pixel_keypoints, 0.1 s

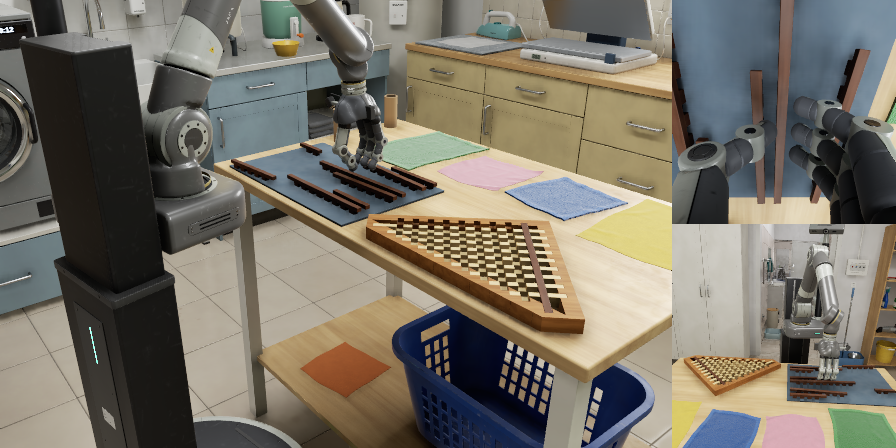R 57 -159 1655, 8 89 45, 77 -34 54, 14, tips 0 -20 175, 30 18 178, 0 18 178, -30 18 178. Base. Camera 612, -2 -91 -42

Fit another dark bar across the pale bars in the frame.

R517339503514410503526404505t500500500i500500500m500500500r500500500 B500500500
